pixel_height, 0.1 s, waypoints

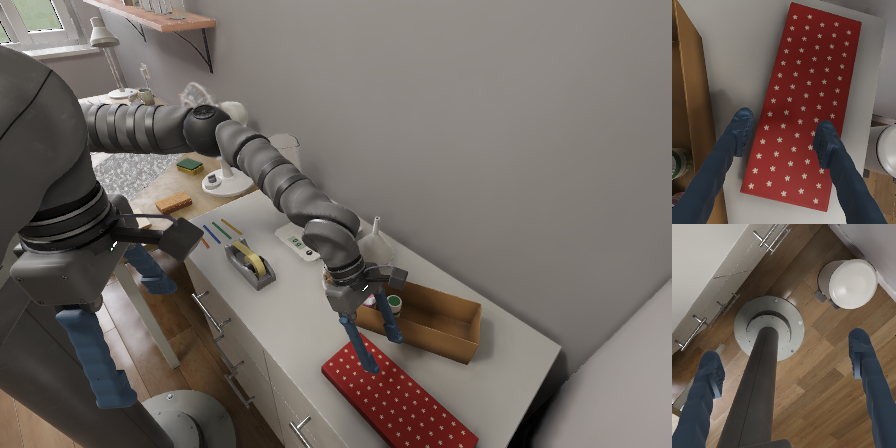R -214 342 208, 0 100 0, 9 0 -100, 124. L 100 564 319, 40 85 -35, -65 0 -76, 62. Camera 657, 2 64 77, 100 -2 0

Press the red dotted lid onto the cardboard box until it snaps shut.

R141333315500500500500 L384377061494508494529
